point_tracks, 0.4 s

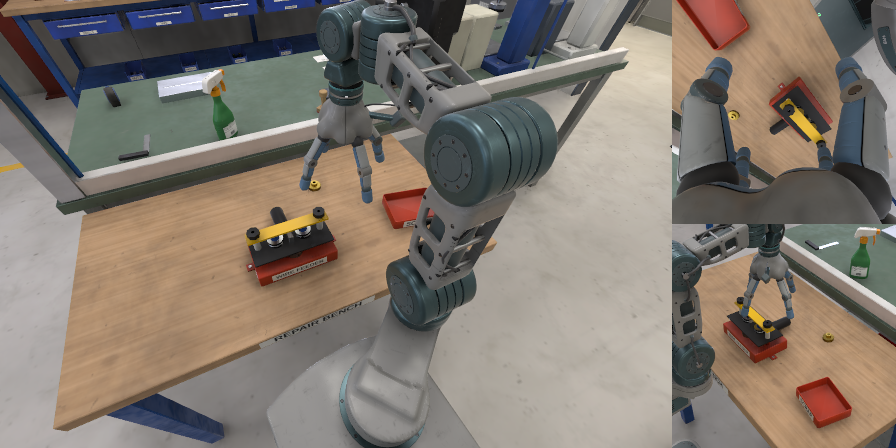R 17 -118 646, 0 65 76, -88 37 -31, 160, tips 0 -93 158, 93 0 158, 0 93 158, -93 0 158. Base. Camera 690, 0 -65 -76
0: (344.3, 117.2, 0.555)
1: (377.7, 155.6, 0.675)
2: (305.0, 181.8, 0.618)
3: (0.000, -0.093, 0.158)
4: (0.093, 0.000, 0.158)
5: (0.000, 0.093, 0.158)
6: (-0.093, 0.000, 0.158)
base: (0.000, 0.000, 0.000)

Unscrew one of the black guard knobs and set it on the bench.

0: (334.5, 126.3, 0.565)
1: (370.1, 173.7, 0.660)
2: (298.5, 176.8, 0.652)
3: (0.000, -0.075, 0.157)
4: (0.077, 0.000, 0.157)
5: (0.000, 0.077, 0.157)
6: (-0.077, 0.000, 0.157)
